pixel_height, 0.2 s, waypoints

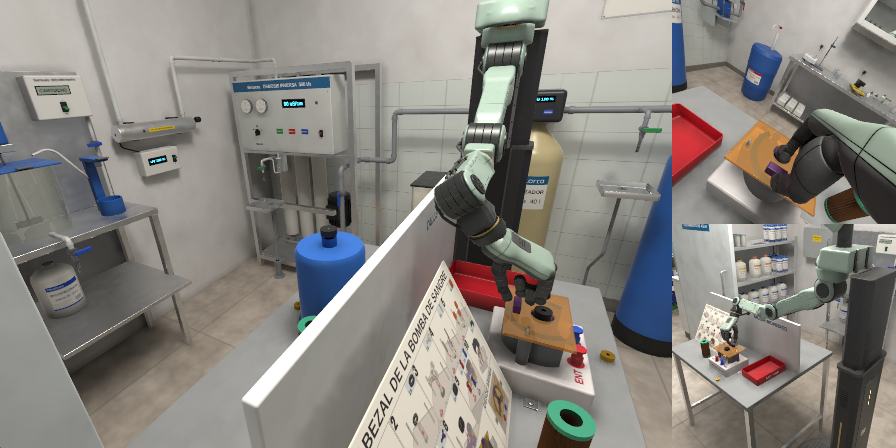R 354 413 565, 9 99 12, 91 -3 -42, 10, tips 19 35 148, 21 76 150, 8 52 89, -13 49 80. Base. Camera 576, -2 38 92, 100 5 0

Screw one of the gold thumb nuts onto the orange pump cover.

R519292171500500500499t500501500i500500500m500500500r500500499
